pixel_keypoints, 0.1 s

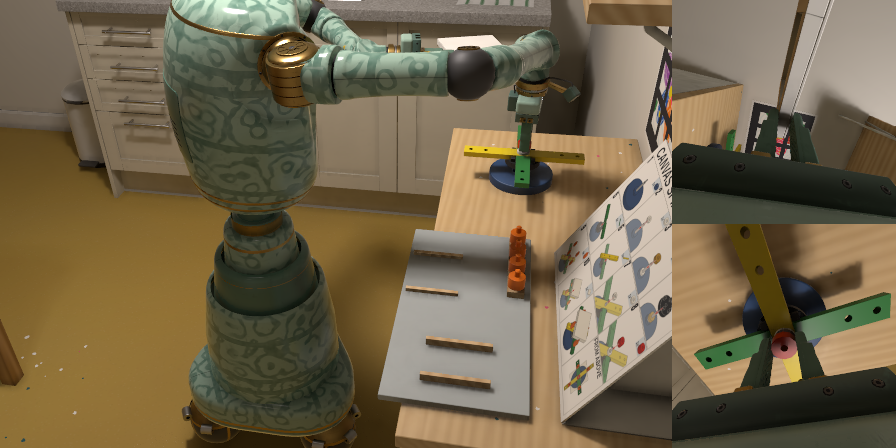R 417 -181 1575, 5 81 58, -32 56 -76, 29. L 281 -411 1774, 100 1 -4, -2 -82 -56, 15. Base. Camera 870, -5 -82 -57

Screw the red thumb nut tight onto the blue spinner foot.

R693304501688372498686384504 L563252500612244501611260499 B500500500
